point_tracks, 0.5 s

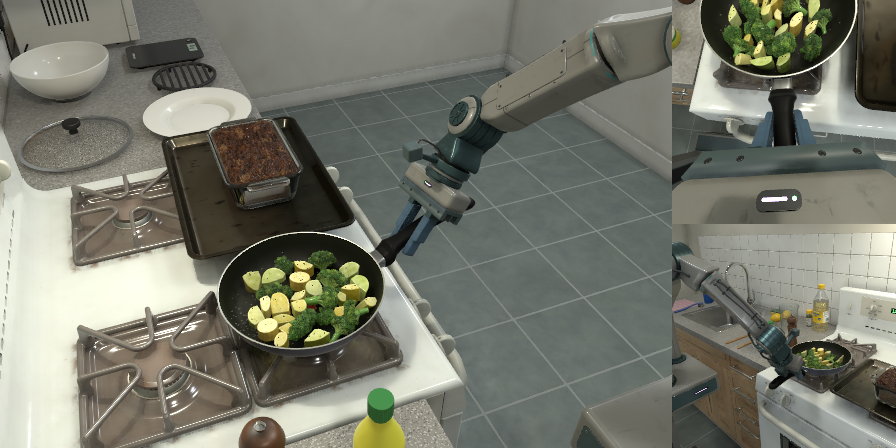R 112 30 1003, -47 83 29, -51 -53 68, 27. Camera 1645, -2 -79 -62
0: (440.7, 179.2, 0.969)
1: (411.2, 249.1, 0.987)
2: (394.5, 233.4, 1.019)

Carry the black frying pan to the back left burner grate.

0: (444.3, 168.2, 0.958)
1: (410.7, 236.8, 0.977)
2: (397.3, 224.5, 1.002)
